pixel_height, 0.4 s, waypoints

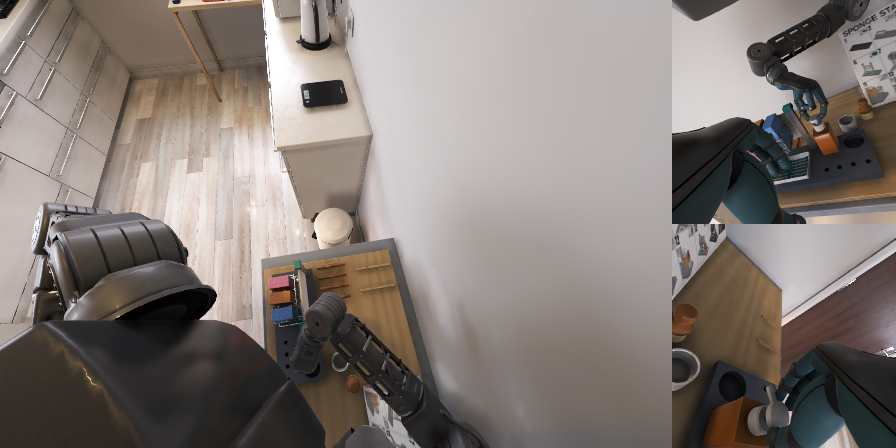R -89 726 -81, -29 95 7, -23 0 -97, 26, tips 15 25 124, 23 67 125, 6 66 125, -10 40 66. L -343 645 -129, 20 98 5, -82 20 -53, 52, tips 15 -13 125, 23 -81 126, 7 -80 125, -10 -40 66. Base. Camera 889, 0 92 39, 100 0 0

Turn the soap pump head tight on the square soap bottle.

R304349162500526500483t501514496i500494498m500494498r500500498 L194376243500500500501m500501500r500500500 B500500500
